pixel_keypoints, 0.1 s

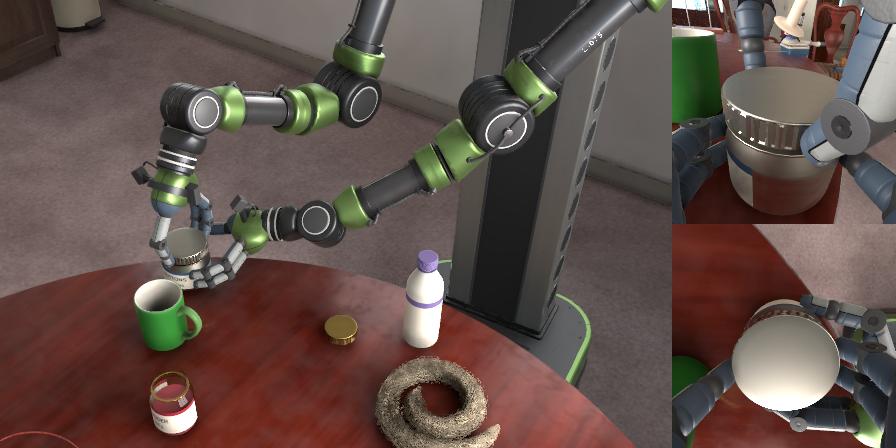R -255 32 1340, 1 77 64, 46 -57 68, 70, tips 0 -43 145, 12 45 147, -12 44 147. L -250 64 1373, -86 46 -23, -48 -55 68, 73, tips 0 45 145, 12 -45 146, -12 -45 146. Camera 950, 0 -77 -63

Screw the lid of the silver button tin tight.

R338441500331544505363509494t500525496i500477497m500479497 L416506500347536496363575504t500465492i500530495m500529496
